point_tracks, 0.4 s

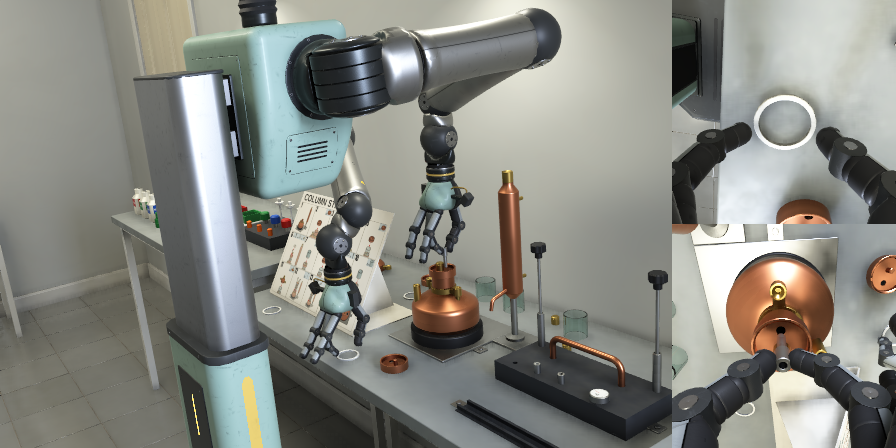R 232 48 1508, 8 97 24, -83 20 -52, 6, tips 0 -14 145, 23 78 145, 0 10 146, -23 78 145. L 22 261 1525, 11 96 26, 78 -25 58, 45, tips 0 32 145, 23 -98 134, 0 -31 146, -23 -103 129. Base. Camera 674, -11 -96 -26
0: (440.4, 190.8, 1.478)
1: (447.6, 244.0, 1.515)
2: (438.5, 246.7, 1.501)
3: (0.000, -0.014, 0.145)
4: (0.023, 0.078, 0.145)
5: (0.000, 0.010, 0.146)
6: (-0.023, 0.078, 0.145)
10: (339.1, 291.7, 1.494)
11: (356.8, 338.1, 1.543)
12: (333.6, 348.5, 1.506)
13: (0.000, 0.032, 0.145)
14: (0.023, -0.098, 0.134)
15: (0.000, -0.031, 0.146)
16: (-0.023, -0.103, 0.129)
base: (0.000, 0.000, 0.000)

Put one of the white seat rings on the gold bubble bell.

0: (441.0, 199.9, 1.482)
1: (447.2, 252.9, 1.517)
2: (440.3, 255.1, 1.507)
3: (0.000, -0.005, 0.141)
5: (0.000, -0.004, 0.140)
10: (339.8, 297.2, 1.497)
11: (357.5, 343.2, 1.547)
12: (334.4, 353.8, 1.509)
14: (0.023, -0.102, 0.129)
15: (0.000, -0.030, 0.146)
